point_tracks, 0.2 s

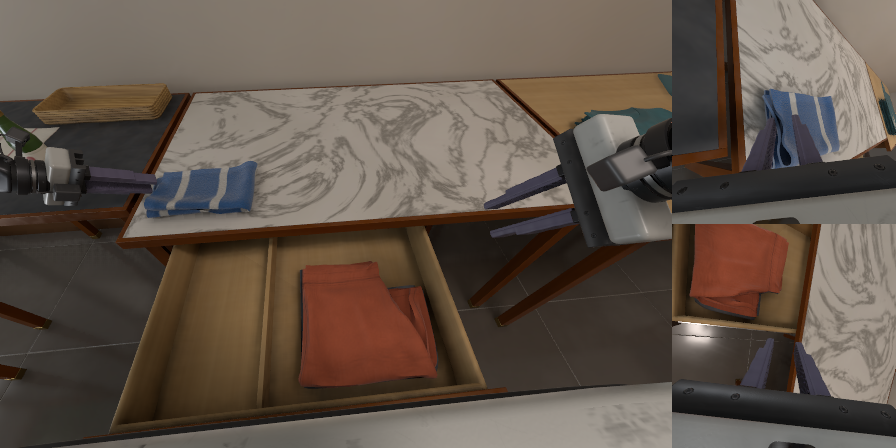R 255 -9 402, -21 25 95, -9 -97 23, 34. L -457 -97 624, 60 -5 80, 68 -51 -54, 27. Base. Head -5 52. Camera 636, 0 -62 -79
0: (585.1, 188.5, 0.288)
1: (502.4, 234.1, 0.396)
2: (494.1, 200.6, 0.408)
10: (77.6, 178.6, 0.528)
11: (149.5, 177.1, 0.612)
12: (144.1, 188.6, 0.637)
base: (0.000, 0.000, 0.000)
head: (-0.089, 0.906)

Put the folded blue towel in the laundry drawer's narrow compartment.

0: (585.0, 188.4, 0.288)
1: (502.3, 234.0, 0.396)
2: (494.1, 200.6, 0.408)
10: (65.4, 175.8, 0.519)
11: (140.3, 175.0, 0.602)
12: (134.6, 187.0, 0.628)
head: (-0.090, 0.906)
